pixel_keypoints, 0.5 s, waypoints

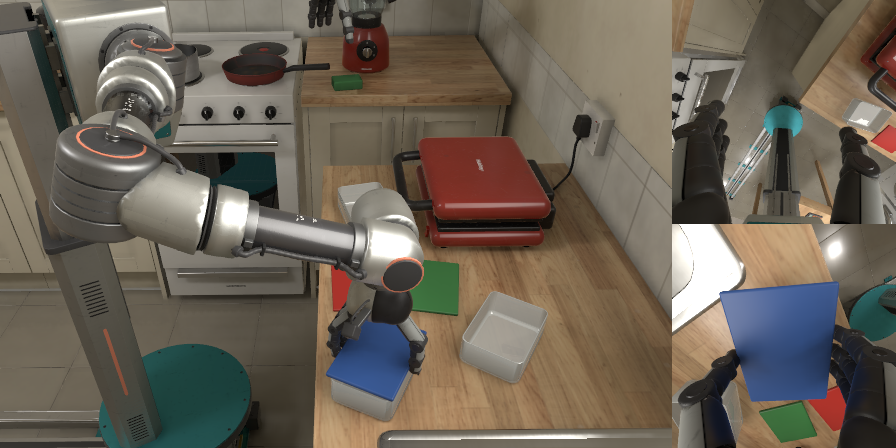R 64 192 866, 1 82 58, -90 -25 37, 100, tips 0 -59 146, 23 58 147, 0 58 147, -23 58 147. L -5 -465 1361, 1 82 57, 47 50 -73, 126, tips 0 76 145, 23 -74 147, 0 -74 147, -23 -74 147. Base. Camera 719, -1 -82 -57

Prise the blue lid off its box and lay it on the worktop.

R547573482577683487513649481t500525500i500486501m500487501r500486501 L496134500
